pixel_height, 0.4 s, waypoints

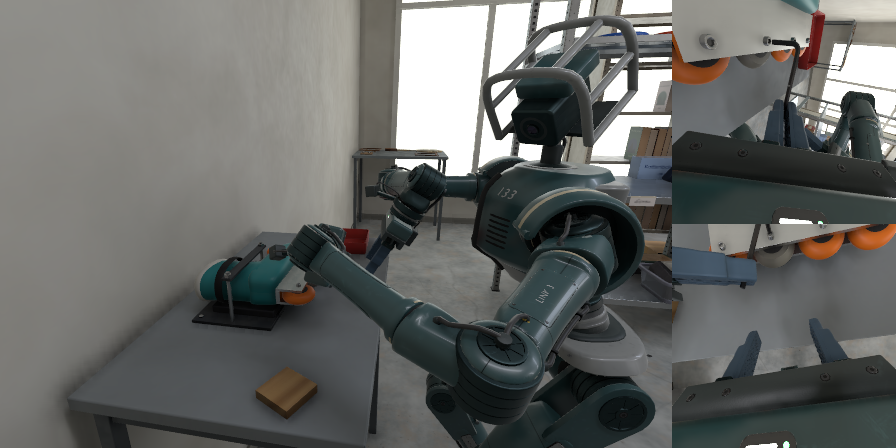R 76 320 732, -50 86 8, 13 -2 99, 63. L -4 309 714, 18 48 86, 27 -87 42, 4. Base. Camera 438, 0 30 95, 100 1 0

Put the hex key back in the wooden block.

R374265110499508500500 L331264137480497521496 B500500500
